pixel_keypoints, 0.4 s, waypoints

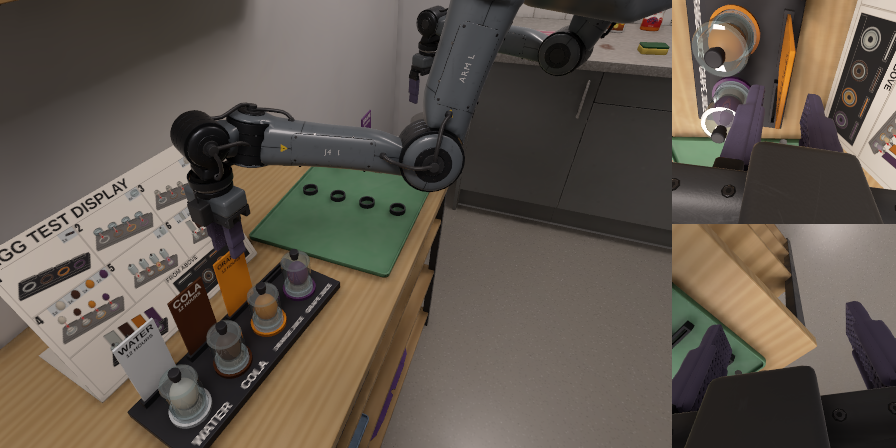R 277 -399 1314, 4 78 63, 81 -39 43, 94. L -190 38 758, 4 78 63, -83 -32 45, 31. Base. Camera 680, -4 -78 -63

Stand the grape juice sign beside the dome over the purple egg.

R592246500 L396394532399473529419486530 B500500500
